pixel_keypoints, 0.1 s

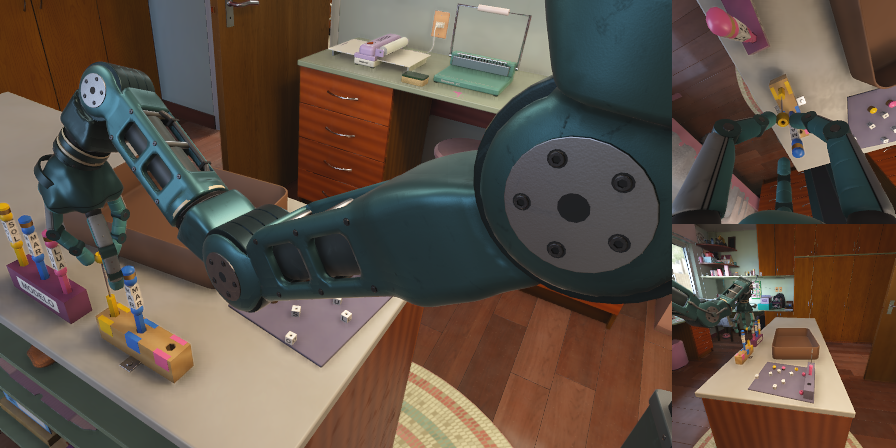R -331 43 691, -3 83 56, 99 -4 11, 51, tips 0 -19 154, 14 8 153, -57 33 153. Base. Camera 614, 6 -83 -56

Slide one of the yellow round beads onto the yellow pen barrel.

R245441507244552507291549506t500501500i498499499m500500500 B500500500
